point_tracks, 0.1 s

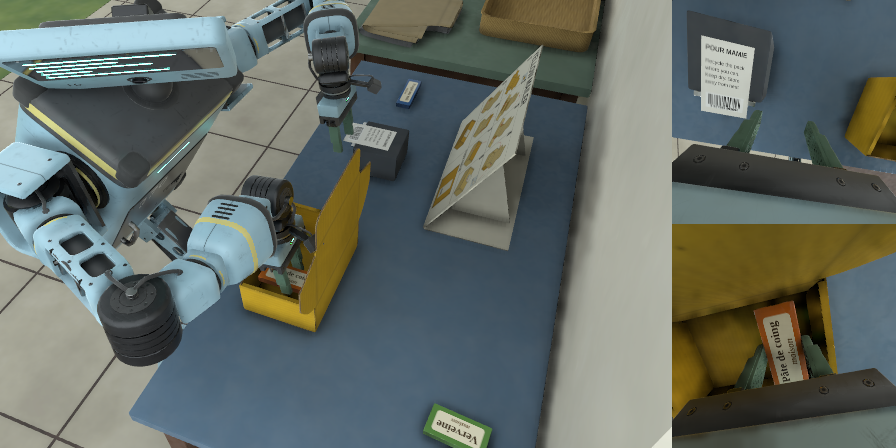R -86 104 1139, 15 72 68, -36 68 -64, 47. L 17 -197 1337, 13 72 68, -37 67 -64, 60. Base. Camera 1755, -1 -68 -73
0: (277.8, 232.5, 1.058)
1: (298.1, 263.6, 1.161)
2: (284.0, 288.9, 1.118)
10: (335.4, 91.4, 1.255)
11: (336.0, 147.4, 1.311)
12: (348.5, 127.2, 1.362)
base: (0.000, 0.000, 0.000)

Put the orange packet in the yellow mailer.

0: (281.2, 247.5, 1.084)
1: (299.8, 278.7, 1.183)
2: (288.5, 299.6, 1.147)
10: (346.4, 82.8, 1.286)
11: (348.8, 139.2, 1.338)
12: (355.1, 116.0, 1.401)
